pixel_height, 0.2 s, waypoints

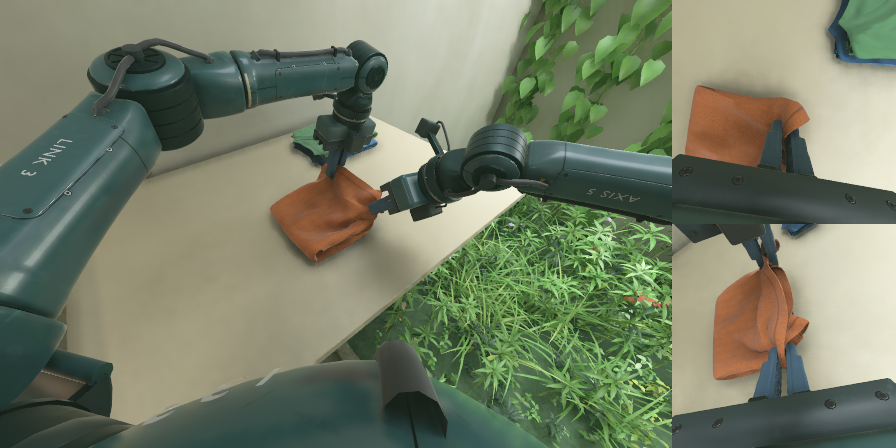R 80 313 359, -51 74 44, 80 22 56, 8. L -5 315 482, -24 97 6, 82 16 55, 7. Base. Head 12 45. Camera 380, 0 71 71, 100 0 0

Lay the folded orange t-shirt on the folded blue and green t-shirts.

R377203075502500497501 L332166074502500498497 B500500500
